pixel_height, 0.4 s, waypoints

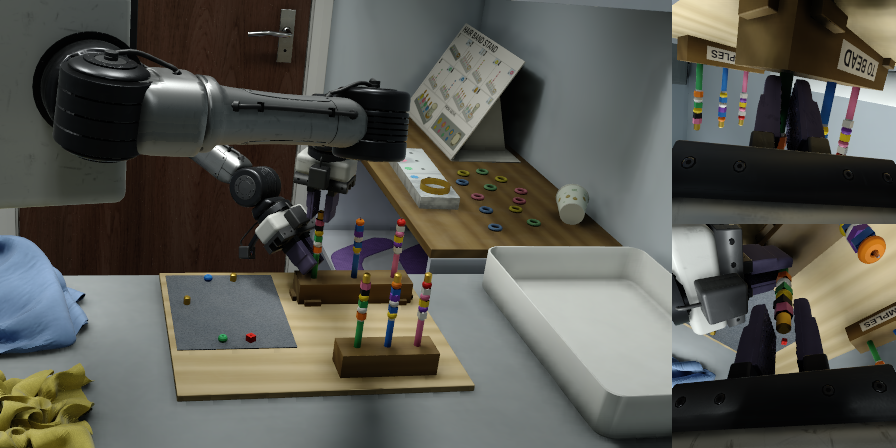R 47 649 1572, 0 100 0, 95 0 -31, 19. L 37 753 1579, 65 58 -49, 60 0 80, 10. Base. Camera 831, 4 39 92, 99 -11 0

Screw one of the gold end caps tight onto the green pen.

R321210181500496500488 L309262077500500500495 B500500500
